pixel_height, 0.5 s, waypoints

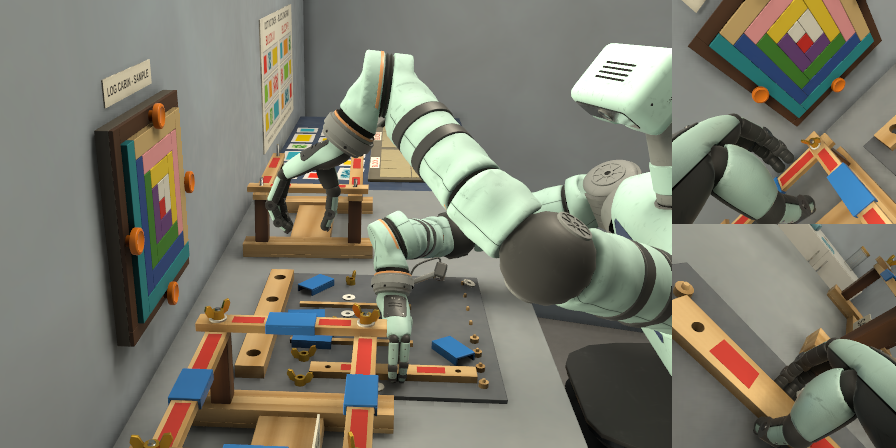R 95 605 1042, 0 100 0, -8 0 -100, 29, tips 13 18 104, 17 60 105, 3 60 105. L -38 324 923, 0 100 1, 100 0 -6, 35, tips 13 -16 104, 17 -63 105, 4 -63 105. Base. Camera 625, 0 33 94, 100 0 0

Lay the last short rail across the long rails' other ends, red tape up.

R398367022500500500481t501519495i500489497m500494498 L306221302t500500500i500500500 B500500500
